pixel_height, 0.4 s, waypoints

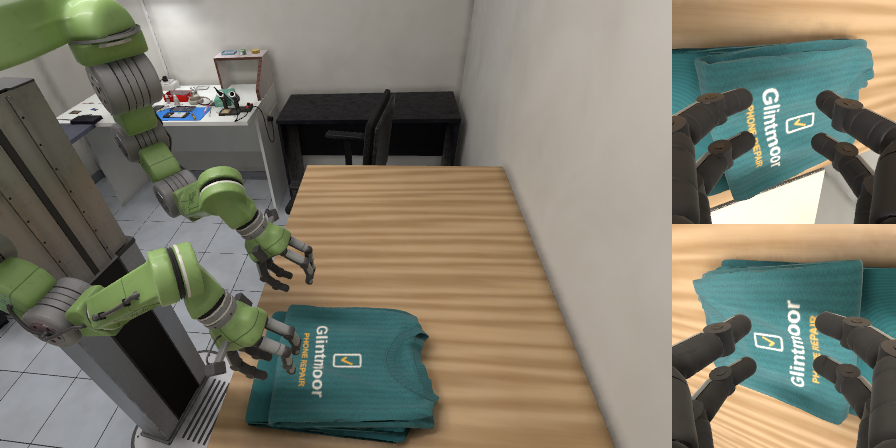R -146 603 348, 44 90 -5, -89 44 10, 45, tips 18 -30 146, 18 30 147, -18 31 147, -18 -30 147. L -127 604 548, 44 90 -5, 89 -44 -10, 45, tips 18 30 147, 18 -30 147, -18 -30 147, -18 30 147. Base. Camera 809, -4 64 77, 100 7 0

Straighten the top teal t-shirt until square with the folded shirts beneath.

R275360208500500501501t500500500i500500499m500500500r500500500 L296276206500500501500t500500500i500500500m500500500r500500500 B421487499
